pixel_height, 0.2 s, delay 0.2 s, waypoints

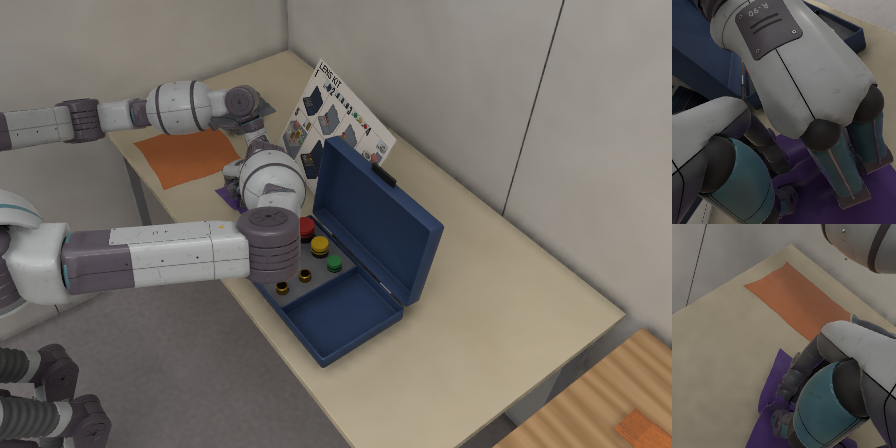R -241 1245 1298, 2 100 2, -62 0 79, 4, tips 22 48 150, 29 70 152, 6 74 153. L -180 1245 1352, -2 100 -3, -66 1 75, 5, tips 23 -47 150, 29 -71 152, 6 -74 152. Base. Camera 1263, 1 72 70, 100 -2 0

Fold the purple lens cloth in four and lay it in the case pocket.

R241200016500500500509t499493503i500504502m500500502 L264187015501498501507t499505502i500499502m500501502 B500500500
